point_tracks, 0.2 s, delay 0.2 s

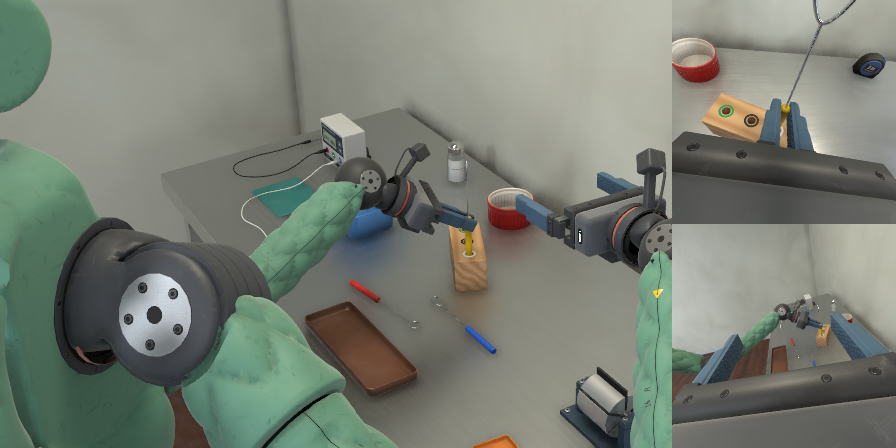R 282 -37 1377, -42 -35 83, 90 -24 35, 110. L 225 -4 1922, 89 30 35, 18 47 -87, 9. Camera 1090, -8 -87 -49
0: (627.1, 227.5, 1.277)
1: (520.0, 205.0, 1.354)
2: (607.9, 180.6, 1.400)
10: (405.6, 199.0, 1.881)
11: (468.6, 224.7, 1.909)
12: (463.8, 216.7, 1.935)

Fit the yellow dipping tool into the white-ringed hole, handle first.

0: (627.0, 227.4, 1.277)
1: (519.9, 205.0, 1.354)
2: (607.8, 180.5, 1.400)
10: (405.4, 202.2, 1.883)
11: (467.6, 226.5, 1.916)
12: (464.2, 220.9, 1.934)
